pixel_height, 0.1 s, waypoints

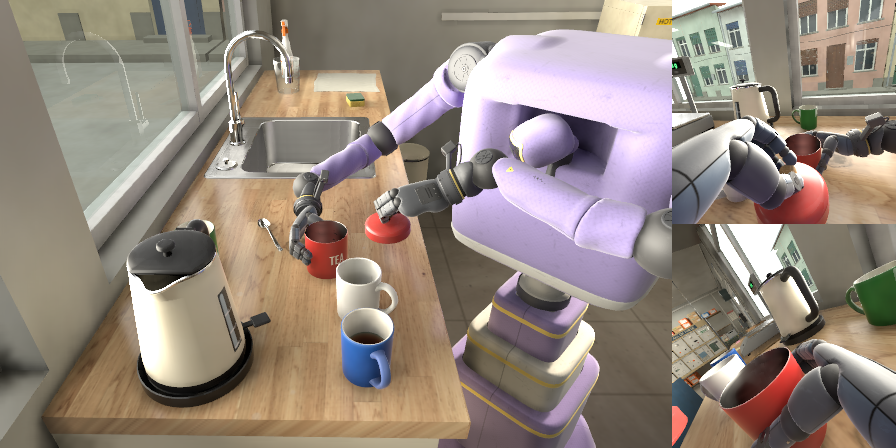R -32 531 761, 62 32 -71, -75 1 -66, 80, tips 16 -12 104, 26 83 107, 7 83 107. L 97 444 752, -45 78 42, 83 20 52, 10, tips 21 -24 105, 26 -50 107, 7 -50 107. Camera 579, -1 53 85, 100 1 0

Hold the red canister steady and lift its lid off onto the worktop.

R322247046500501499485t500529504i500473496m500484500 L386239071500500500490t497480493i500515492m500509496
